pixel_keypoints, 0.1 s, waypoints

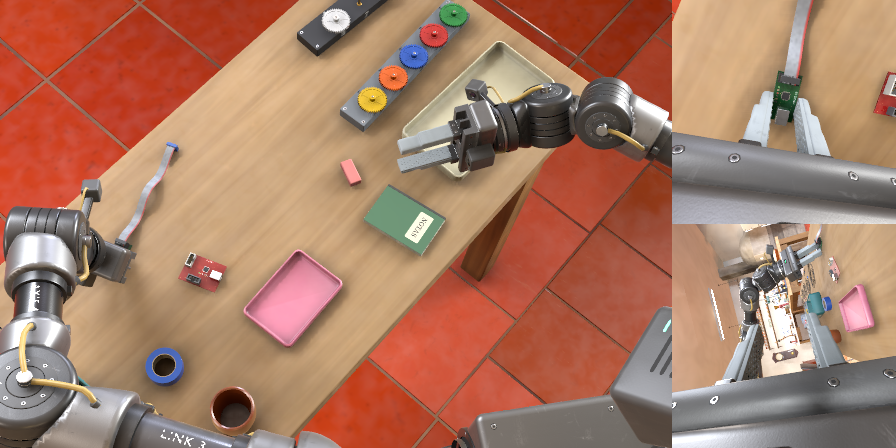R 100 -96 1302, -96 27 -6, 6 40 91, 46. L -333 52 1392, 9 12 99, 93 36 -13, 24. Camera 1314, 2 -41 -91

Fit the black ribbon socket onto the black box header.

R651361500570378500570411500 L249539500296561499260540501
